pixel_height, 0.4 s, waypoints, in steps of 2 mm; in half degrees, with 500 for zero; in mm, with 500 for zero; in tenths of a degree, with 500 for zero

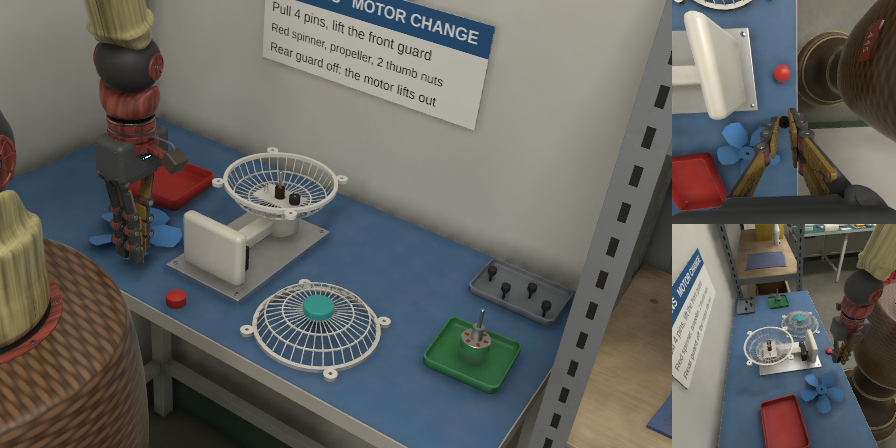R -226 695 987, 0 100 -1, -55 -1 -84, 14. Base. Camera 1565, 5 54 84, 100 -9 0

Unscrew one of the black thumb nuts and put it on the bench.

R135267413501501500486 B500500500
